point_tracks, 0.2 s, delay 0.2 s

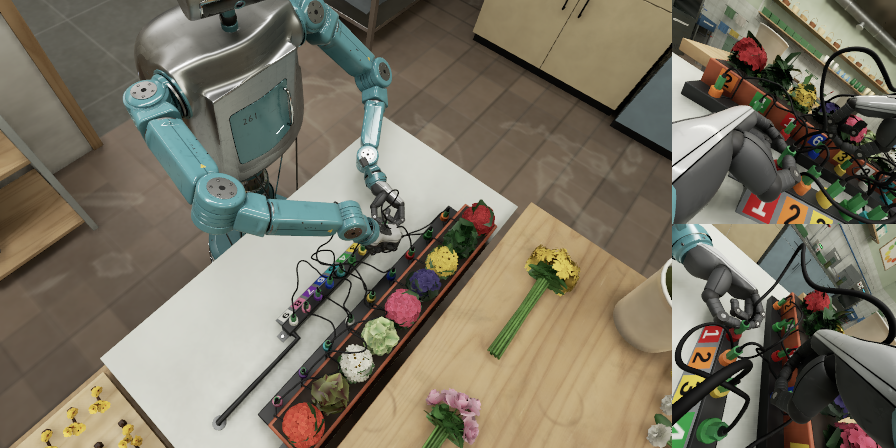R 121 74 1114, -1 60 80, 95 -24 20, 0, tips 18 38 107, 19 50 108, 6 45 63. L 136 10 1195, -29 91 -29, -96 -28 9, 2, tips 20 -34 107, 19 -57 109, 6 -45 63. Base. Camera 1945, 5 -50 -87
0: (386.2, 223.4, 1.019)
1: (377.8, 252.1, 1.112)
2: (384.9, 250.2, 1.116)
3: (0.018, 0.038, 0.107)
4: (0.019, 0.050, 0.108)
5: (0.006, 0.045, 0.063)
10: (394.2, 188.5, 1.230)
11: (379.6, 225.4, 1.196)
12: (387.2, 227.6, 1.194)
13: (0.020, -0.034, 0.107)
14: (0.019, -0.057, 0.109)
15: (0.006, -0.045, 0.063)
base: (0.000, 0.000, 0.000)

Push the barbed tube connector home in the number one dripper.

0: (386.5, 223.4, 1.019)
1: (378.0, 252.1, 1.112)
2: (385.1, 250.2, 1.116)
3: (0.020, 0.057, 0.095)
4: (0.023, 0.034, 0.095)
10: (393.9, 188.7, 1.237)
11: (379.7, 225.5, 1.204)
12: (386.5, 227.5, 1.203)
13: (0.019, -0.052, 0.096)
14: (0.022, -0.040, 0.097)
